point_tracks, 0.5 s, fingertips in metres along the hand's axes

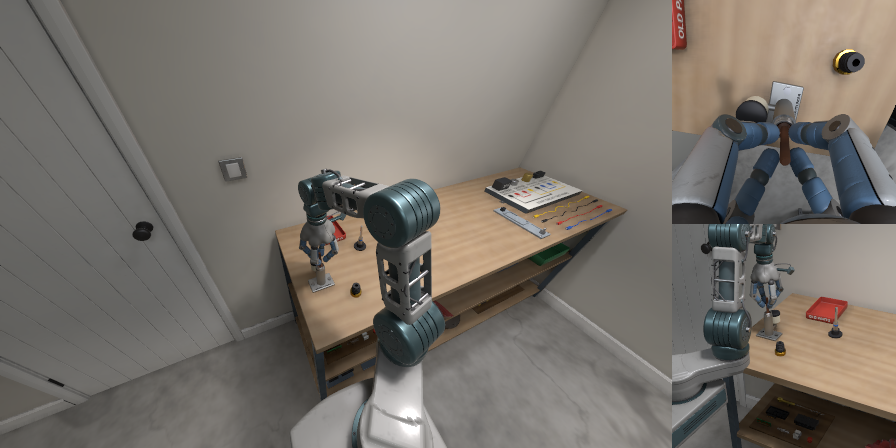R -56 112 765, 0 78 62, -18 61 -77, 20, tips 0 -20 157, 21 0 158, 0 19 157, -21 0 157. Base. Camera 1572, 0 -78 -62
0: (316.6, 229.0, 0.691)
1: (319.9, 251.7, 0.781)
2: (317.1, 260.2, 0.750)
3 thumb: (0.000, -0.020, 0.157)
4 index: (0.021, 0.000, 0.158)
5 middle: (0.000, 0.019, 0.157)
6 ring: (-0.021, 0.000, 0.157)
base: (0.000, 0.000, 0.000)

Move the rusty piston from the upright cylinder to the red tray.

0: (317.0, 229.8, 0.692)
1: (319.5, 254.1, 0.776)
2: (317.9, 258.9, 0.759)
3 thumb: (0.000, -0.011, 0.157)
4 index: (0.011, 0.000, 0.157)
5 middle: (0.000, 0.010, 0.158)
6 ring: (-0.013, 0.000, 0.157)
